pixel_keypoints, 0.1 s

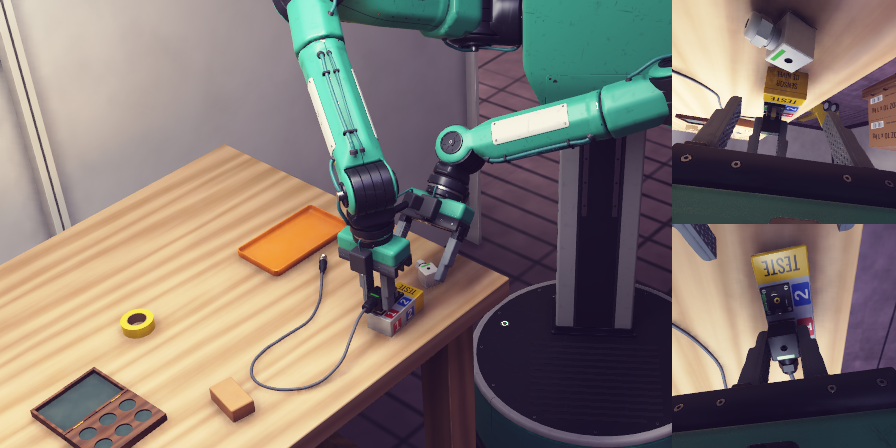R 69 119 1808, 9 83 56, 78 28 -55, 27. L 134 70 1859, -37 93 -5, 79 28 -54, 85. Camera 1175, -9 -82 -56

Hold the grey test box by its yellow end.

R536517500537605496546611504 L604470500601583502554557499
